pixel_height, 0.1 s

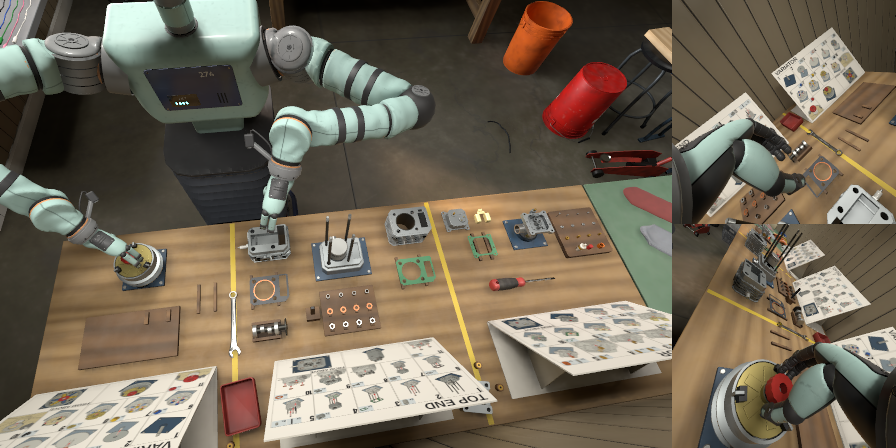R -490 865 326, 0 100 0, 88 0 -47, 42, tips 12 12 105, 18 66 105, 3 67 105. L -120 686 355, -26 97 1, 3 0 100, 30, tips 13 -18 105, 18 -61 105, 4 -60 105. Base. Camera 965, 4 89 44, 100 -5 0

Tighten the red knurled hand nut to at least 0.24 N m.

R128256101500446499501t500500500i500500500m500500500 L266216279500500500501t500500500i500500500m500499500 B500500500
